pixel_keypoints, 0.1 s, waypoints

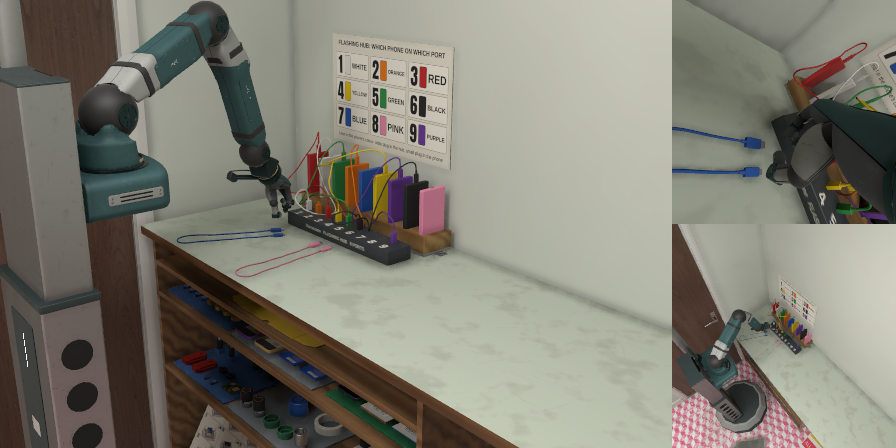R -141 -21 2230, 16 94 29, 36 -33 87, 14, tips 17 27 106, 17 68 108, 6 44 74. Base. Camera 732, -1 -95 -32

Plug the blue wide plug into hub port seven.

R439427501445493503449489500t500500500i500500500m499500499 B500500500
